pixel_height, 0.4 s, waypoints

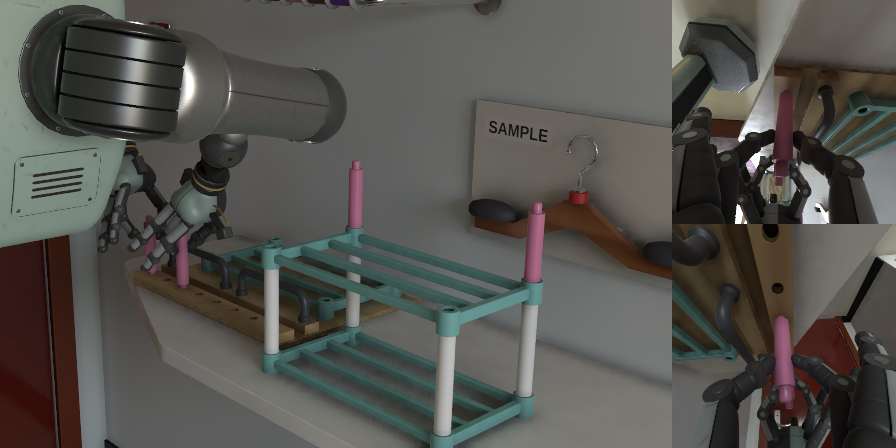R -258 493 1611, -36 85 39, -74 0 -68, 14, tips 0 -17 143, 23 84 142, 0 14 145, -23 85 143. L -329 494 1689, 36 85 -38, 73 0 68, 13, tips 0 16 144, 23 -86 142, 0 -15 146, -23 -86 142. Base. Camera 593, 0 27 96, 100 -2 0

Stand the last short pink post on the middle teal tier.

R196227145500507501486t500527486i500496502m500461474r500504497 L154221127501497500487t500473486i500501501m500542472r500505503 B500500500
